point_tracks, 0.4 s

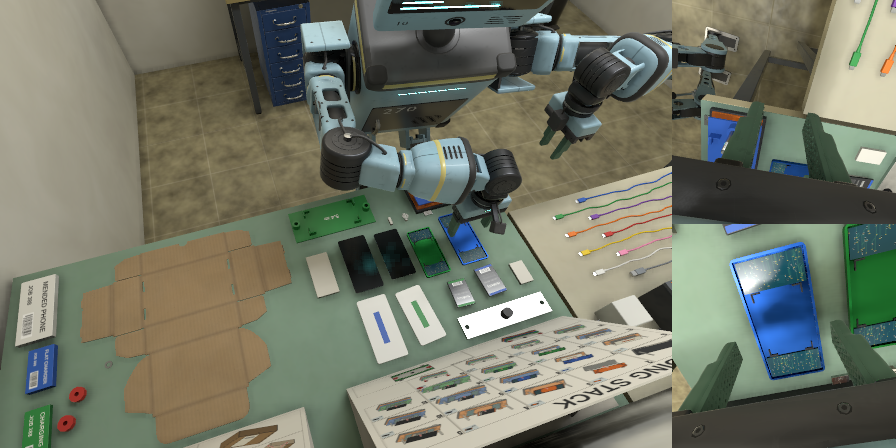R 325 6 946, 0 52 85, -96 25 -15, 80. L 517 -184 929, 0 53 85, 28 82 -51, 36. Base. Camera 867, 0 -52 -85
0: (483.8, 197.1, 0.843)
1: (486.1, 220.4, 0.953)
2: (449.1, 230.8, 0.938)
10: (576.4, 107.4, 0.827)
11: (556.7, 154.9, 0.915)
12: (543.6, 138.2, 0.943)
base: (0.000, 0.000, 0.000)

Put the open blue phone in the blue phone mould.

0: (477.3, 207.5, 0.881)
1: (480.1, 228.7, 0.991)
2: (444.6, 239.1, 0.975)
